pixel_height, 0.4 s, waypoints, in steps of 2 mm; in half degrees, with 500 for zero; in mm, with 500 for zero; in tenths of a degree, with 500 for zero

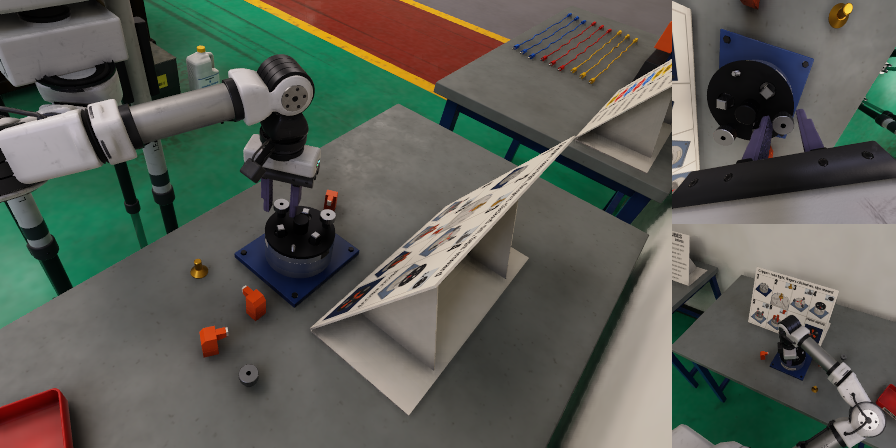R -33 526 555, 0 100 -1, -98 1 21, 35. Base. Camera 1467, 8 71 70, 99 -12 0

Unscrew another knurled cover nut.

R280205471500577500479 B500500500
